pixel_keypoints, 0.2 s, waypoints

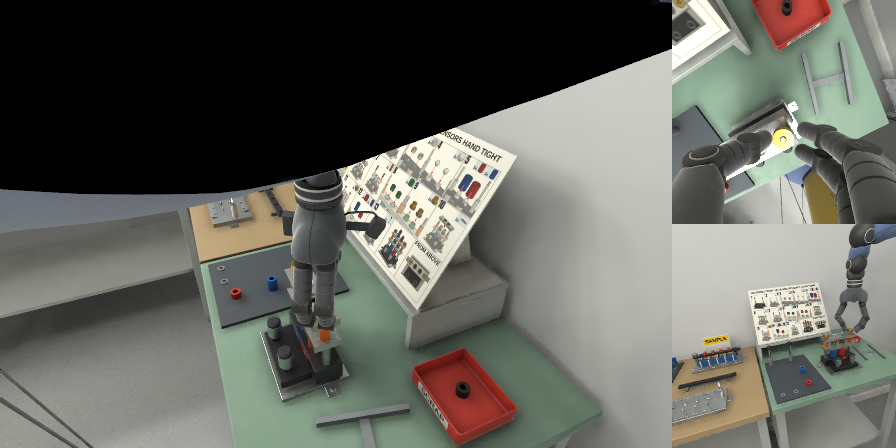R -19 120 587, 1 85 53, -19 52 -83, 29, tips 0 -26 177, 15 25 178, -15 25 178. Camera 1435, -2 -85 -53

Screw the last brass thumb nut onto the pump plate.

R484517501484602498489632505t500501500i500500500m500500500
